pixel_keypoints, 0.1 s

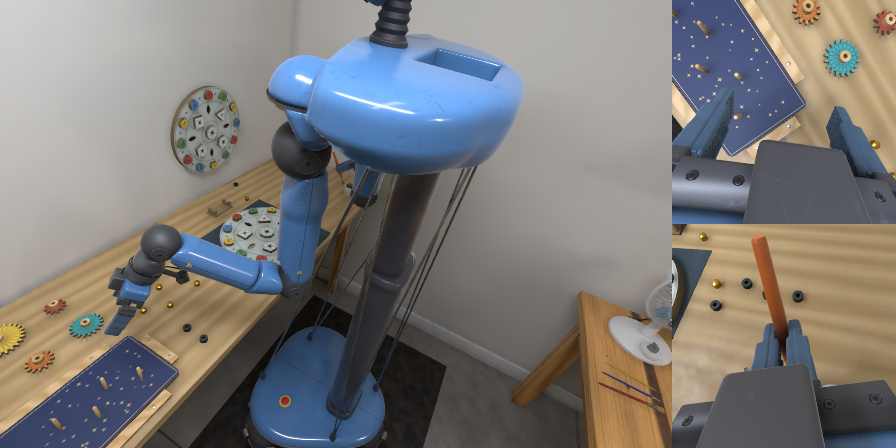R 14 -251 1541, -88 28 39, 16 -60 79, 11. L -492 195 769, -62 71 34, -30 -62 73, 94. Base. Camera 880, 15 -78 -61

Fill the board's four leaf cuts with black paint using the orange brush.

R534403514509415521511413514 L305576500 B500500500
